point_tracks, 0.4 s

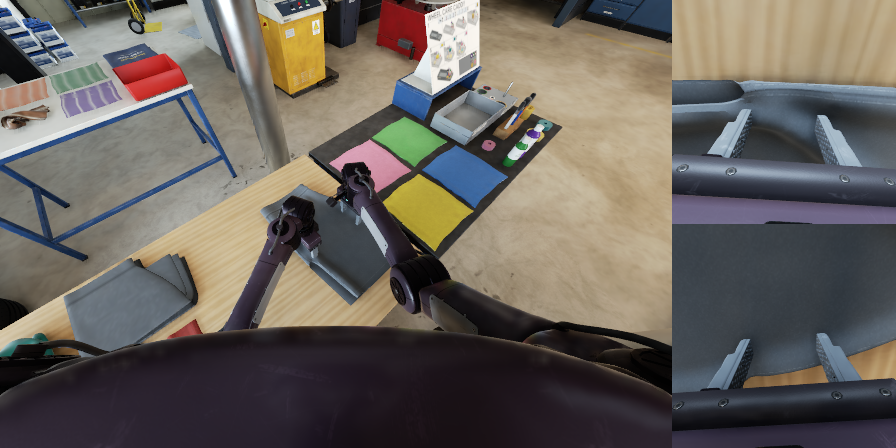R 56 -34 838, 0 53 85, -66 -63 40, 67. L -96 76 764, 0 53 85, -66 -64 40, 67. Base. Head 0 58. Camera 1521, 0 -53 -85
0: (352.1, 192.8, 0.736)
1: (358.4, 221.2, 0.821)
2: (342.1, 206.6, 0.855)
10: (302.0, 227.3, 0.662)
11: (298.8, 237.0, 0.781)
12: (314.5, 254.5, 0.747)
base: (0.000, 0.000, 0.000)
head: (0.001, 1.011)

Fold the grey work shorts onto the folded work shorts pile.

0: (352.1, 194.1, 0.743)
1: (358.3, 222.2, 0.828)
2: (342.2, 207.6, 0.862)
10: (302.2, 228.0, 0.666)
11: (299.2, 237.9, 0.784)
12: (314.3, 254.7, 0.751)
